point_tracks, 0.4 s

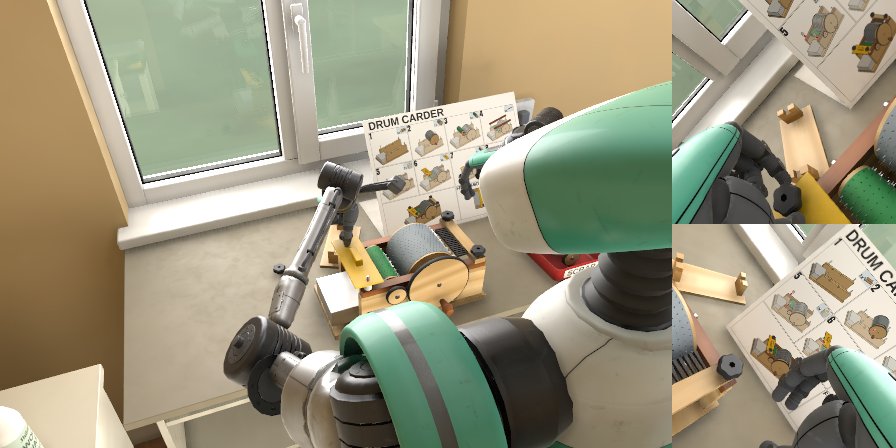R 316 -59 1136, 6 81 58, -69 -39 61, 36, tips 15 22 125, 24 72 125, 6 73 125, -10 40 66, -21 39 60. L 23 23 1086, 3 81 58, 6 58 -81, 14, tips 14 -26 124, 16 -66 125, 7 -44 69, -10 -42 62, -21 -40 56. Base. Camera 1655, -5 -80 -59
0: (485.2, 146.9, 1.066)
1: (490.2, 200.5, 1.119)
2: (468.2, 191.5, 1.152)
3: (0.015, 0.022, 0.125)
4: (0.024, 0.072, 0.125)
5: (0.006, 0.073, 0.125)
6: (-0.010, 0.040, 0.066)
7: (-0.021, 0.039, 0.060)
10: (344.5, 185.1, 1.016)
11: (346.4, 238.8, 1.073)
12: (345.1, 229.1, 1.100)
13: (0.014, -0.026, 0.124)
14: (0.016, -0.066, 0.125)
15: (0.007, -0.044, 0.069)
16: (-0.010, -0.042, 0.062)
17: (-0.021, -0.040, 0.056)
base: (0.000, 0.000, 0.000)

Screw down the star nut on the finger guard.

0: (485.2, 147.0, 1.066)
1: (490.2, 200.6, 1.118)
2: (468.2, 191.6, 1.152)
5: (0.007, 0.073, 0.125)
10: (344.5, 185.1, 1.016)
11: (346.2, 236.7, 1.078)
12: (345.5, 231.0, 1.095)
13: (0.011, -0.038, 0.121)
14: (0.019, -0.054, 0.122)
15: (0.007, -0.044, 0.068)
